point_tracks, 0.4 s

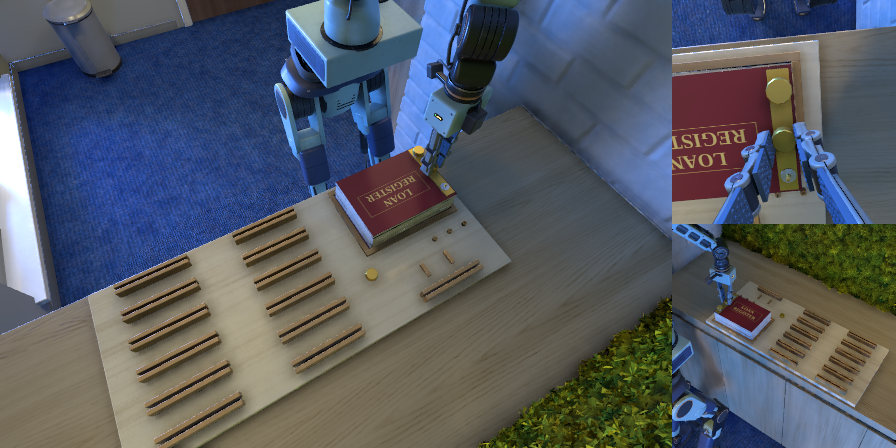R 207 -131 741, -2 49 87, 78 -54 32, 24. Base. Camera 687, 3 -49 -87
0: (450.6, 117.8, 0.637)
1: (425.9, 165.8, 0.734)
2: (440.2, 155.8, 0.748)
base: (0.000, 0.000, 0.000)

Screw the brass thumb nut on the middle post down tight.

0: (450.2, 118.2, 0.637)
1: (420.3, 162.4, 0.739)
2: (444.8, 159.5, 0.745)
